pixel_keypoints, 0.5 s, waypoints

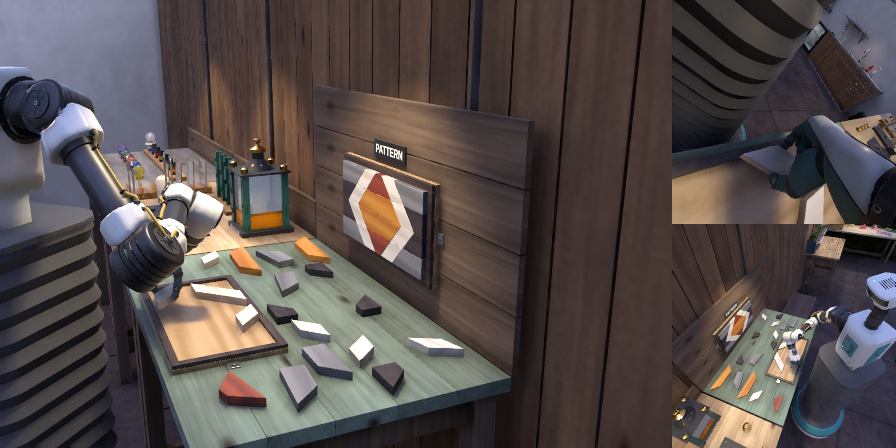R -392 154 1547, -1 96 29, -93 -11 35, 23, tips 16 19 124, 16 70 126, 7 45 62, -10 43 56, -22 42 51. Base. Camera 622, -1 -96 -27

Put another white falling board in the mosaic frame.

R327532503335608505325605501t502523495i503477493m500499501r500499500l500500500
